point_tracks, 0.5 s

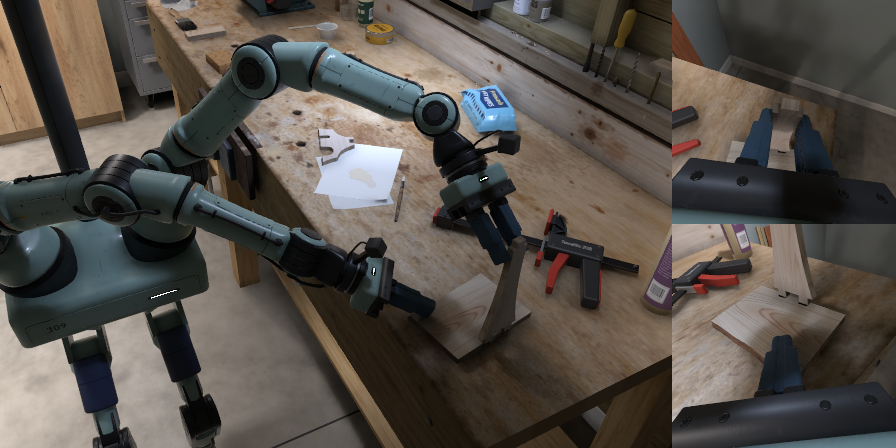R 147 137 977, 90 41 13, -16 61 -78, 0. L 251 38 859, 44 89 -13, -82 34 -46, 28. Camera 744, 0 -78 -62
0: (359.0, 277.2, 0.961)
1: (424.6, 301.7, 0.985)
2: (424.0, 310.5, 0.969)
10: (468.6, 177.0, 0.874)
11: (496.2, 255.6, 0.848)
12: (518.8, 243.5, 0.870)

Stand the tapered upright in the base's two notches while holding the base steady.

0: (359.0, 278.2, 0.962)
1: (424.3, 302.9, 0.986)
2: (423.8, 311.6, 0.971)
10: (467.2, 178.6, 0.874)
11: (501.6, 253.6, 0.855)
12: (511.1, 248.5, 0.864)
